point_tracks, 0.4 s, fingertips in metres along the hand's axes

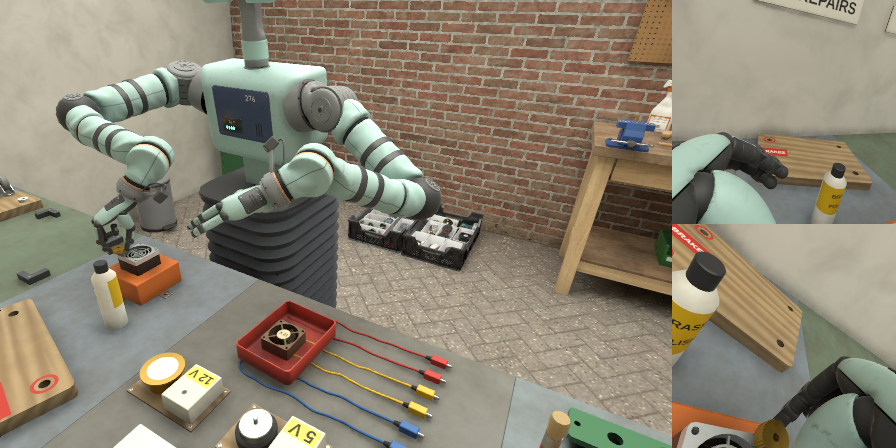R -457 50 851, -2 89 45, -87 21 -45, 11, tips 14 23 104, 12 55 105, 6 38 53. L -221 -10 725, -72 32 61, 49 -39 78, 73, tips 13 4 105, 18 -82 106, 4 -82 105. Base. Camera 544, 3 -89 -45
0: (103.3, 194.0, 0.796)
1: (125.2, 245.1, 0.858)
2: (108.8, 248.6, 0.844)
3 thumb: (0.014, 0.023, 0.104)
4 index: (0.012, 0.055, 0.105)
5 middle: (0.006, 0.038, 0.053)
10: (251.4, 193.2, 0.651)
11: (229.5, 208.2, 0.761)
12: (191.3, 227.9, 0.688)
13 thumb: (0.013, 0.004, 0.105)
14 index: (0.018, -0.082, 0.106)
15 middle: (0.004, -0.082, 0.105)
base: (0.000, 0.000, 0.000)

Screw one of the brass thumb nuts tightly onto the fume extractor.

0: (103.4, 194.5, 0.796)
1: (124.3, 243.5, 0.865)
2: (109.6, 251.0, 0.837)
3 thumb: (0.017, 0.020, 0.104)
4 index: (0.012, 0.059, 0.105)
10: (250.9, 192.9, 0.651)
11: (229.0, 208.0, 0.761)
12: (190.8, 227.6, 0.689)
14 index: (0.018, -0.082, 0.105)
